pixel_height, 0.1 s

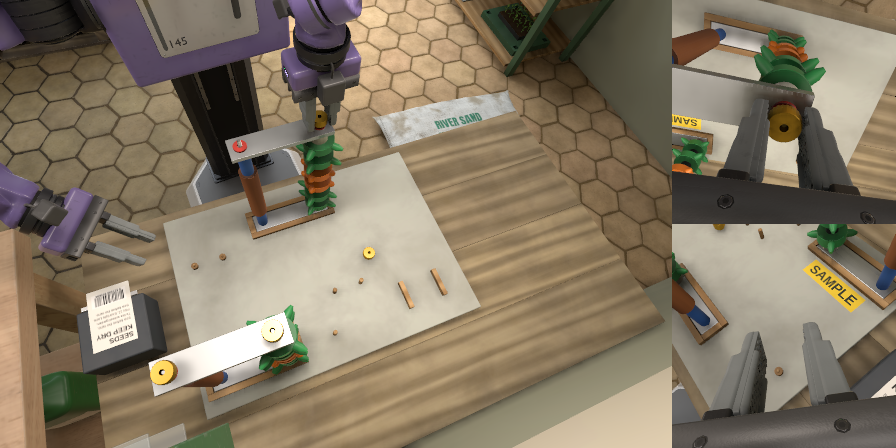R -287 586 206, 75 64 -14, -18 0 -98, 31. L 1 462 386, 0 100 1, 92 0 39, 26. Base. Camera 786, 5 91 40, 100 -6 0

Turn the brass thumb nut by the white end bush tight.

R140247199500500500501 L318117324499477501510 B500500500
